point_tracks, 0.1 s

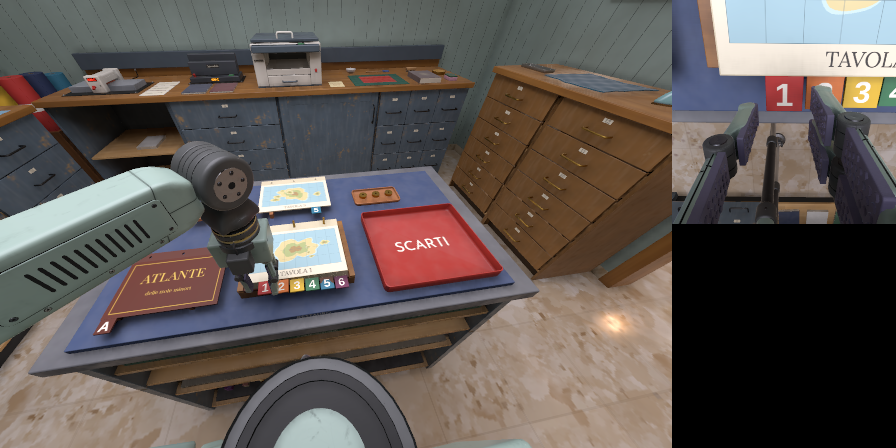R -149 116 446, 0 71 70, 99 -11 11, 38. Base. Camera 1350, 0 -71 -71
0: (242.8, 241.8, 0.361)
1: (245.4, 283.2, 0.442)
2: (275.0, 279.1, 0.449)
base: (0.000, 0.000, 0.000)

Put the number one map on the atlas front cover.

0: (242.9, 242.8, 0.363)
1: (245.5, 283.9, 0.444)
2: (275.1, 279.7, 0.450)
